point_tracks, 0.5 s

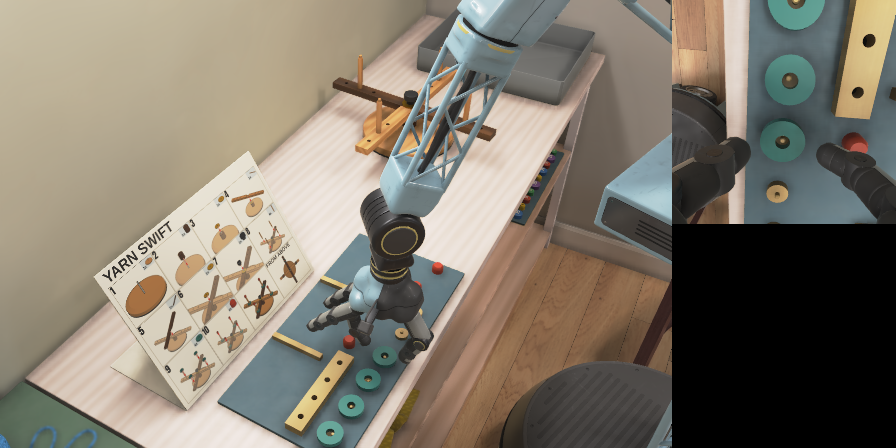R 84 207 1214, 1 75 66, -88 -31 36, 54, tips 0 -40 176, 30 124 157, 0 38 178, -30 125 157. Base. Camera 1006, -1 -76 -65
0: (386.6, 295.1, 1.136)
1: (403.4, 350.9, 1.201)
2: (364.5, 335.0, 1.228)
3: (0.000, -0.040, 0.176)
4: (0.030, 0.124, 0.157)
5: (0.000, 0.038, 0.178)
6: (-0.030, 0.125, 0.157)
base: (0.000, 0.000, 0.000)

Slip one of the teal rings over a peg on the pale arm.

0: (386.2, 305.3, 1.151)
1: (398.5, 358.2, 1.219)
2: (368.3, 345.7, 1.241)
3: (0.000, -0.036, 0.176)
4: (0.030, 0.124, 0.158)
5: (0.000, 0.031, 0.178)
